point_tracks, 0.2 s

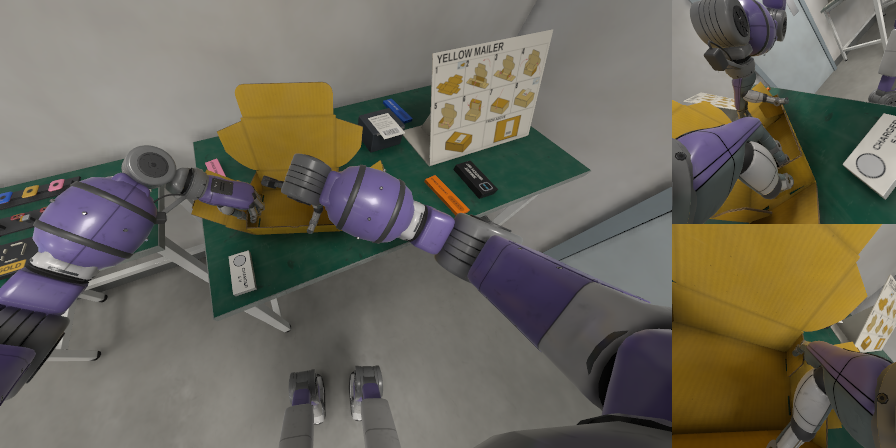R -30 -38 588, -4 59 80, 38 -74 56, 96, tips 15 -36 106, 21 130 106, 4 130 108, -13 131 104. L -213 -17 565, 6 41 91, -99 12 1, 0, tips 13 -36 123, 21 -49 125, 4 -50 123, -13 -49 122. Base. Head -4 59. Camera 1316, 0 -52 -86
0: (323.3, 173.3, 0.491)
1: (314.0, 224.9, 0.555)
2: (332.0, 193.8, 0.620)
3: (0.015, -0.036, 0.106)
4: (0.021, 0.130, 0.106)
5: (0.004, 0.130, 0.108)
6: (-0.013, 0.131, 0.104)
10: (227.1, 190.5, 0.456)
11: (246.8, 216.9, 0.565)
12: (254.6, 215.9, 0.565)
13: (0.013, -0.036, 0.123)
14: (0.021, -0.049, 0.125)
15: (0.004, -0.050, 0.123)
16: (-0.013, -0.049, 0.122)
base: (0.000, 0.000, 0.000)
head: (-0.069, 1.028)

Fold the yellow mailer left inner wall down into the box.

0: (321.2, 176.9, 0.492)
1: (313.3, 226.3, 0.564)
2: (331.8, 193.9, 0.622)
4: (0.020, 0.130, 0.107)
5: (0.005, 0.130, 0.109)
10: (228.6, 192.9, 0.460)
11: (247.9, 219.1, 0.568)
12: (255.7, 218.1, 0.568)
13: (0.019, -0.054, 0.117)
14: (0.020, -0.040, 0.121)
15: (0.004, -0.048, 0.123)
16: (-0.012, -0.045, 0.120)
